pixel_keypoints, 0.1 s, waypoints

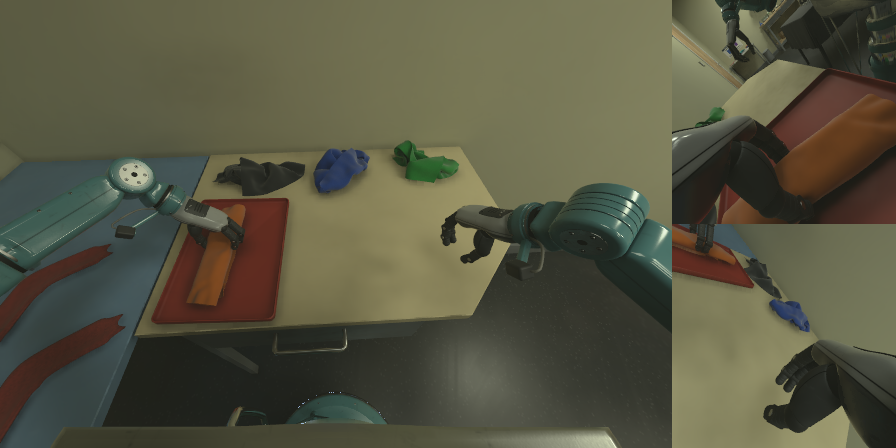R 244 49 493, 0 62 78, -42 -71 56, 30, tips 15 24 124, 21 69 125, 4 69 125. L -272 48 594, 0 62 78, -100 2 -2, 54, tips 15 -3 124, 20 -72 126, 5 -72 126. Base. Head 0 52. Camera 1328, 0 -62 -78

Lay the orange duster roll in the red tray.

R648475501629552497610520504t500500500i500500500m500501500 L364481504372531504398530504t502461495i500522493m500513496 B500500500 E500496
